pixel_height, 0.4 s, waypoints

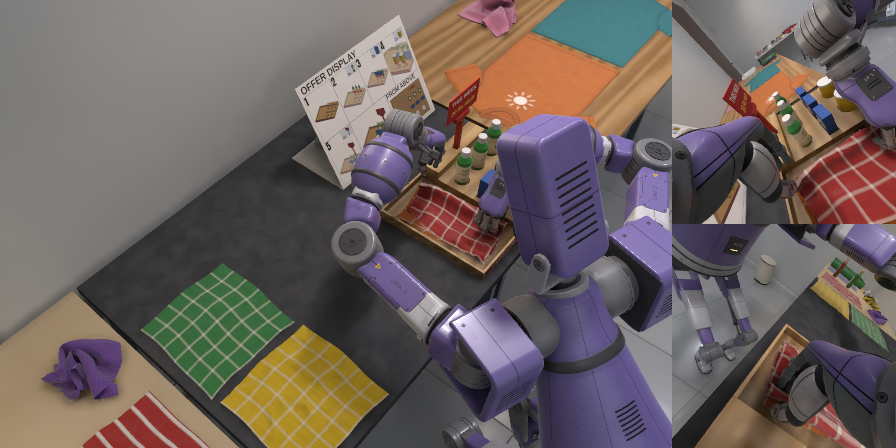R 359 1218 1009, 10 99 13, -62 17 -76, 25, tips 15 26 125, 21 66 126, 4 67 126, -13 67 122. L 193 1114 1103, 0 100 0, -63 0 -78, 25, tips 15 -27 124, 21 -66 125, 4 -67 125, -13 -67 122. Base. Camera 1256, -2 77 64, 100 3 0

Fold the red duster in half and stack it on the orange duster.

R497221038500500500484t500508500i500490500m500490500r500492500 L428166142500500500499t500500500i500500500m500500500r500500500 B500500500
